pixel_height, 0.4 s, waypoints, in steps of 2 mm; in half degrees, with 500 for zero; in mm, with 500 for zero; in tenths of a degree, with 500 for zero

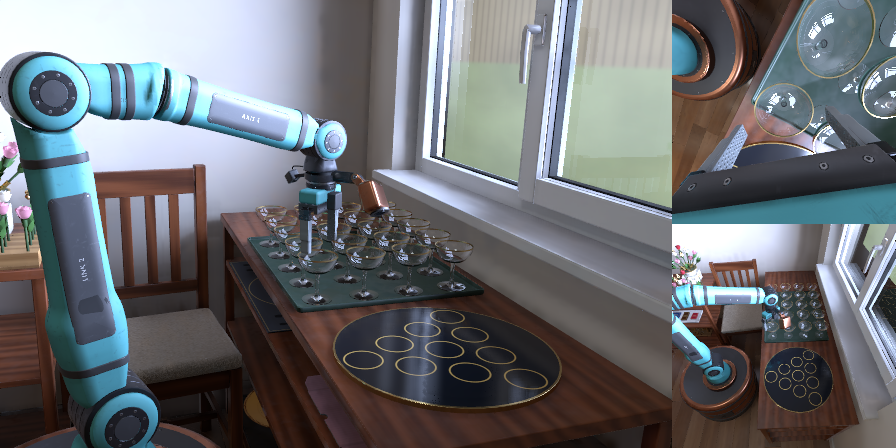R -25 392 1361, 0 100 0, 44 0 90, 110. Base. Camera 1295, 1 25 97, 100 -3 0

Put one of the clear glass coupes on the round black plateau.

R317256433 B500500500
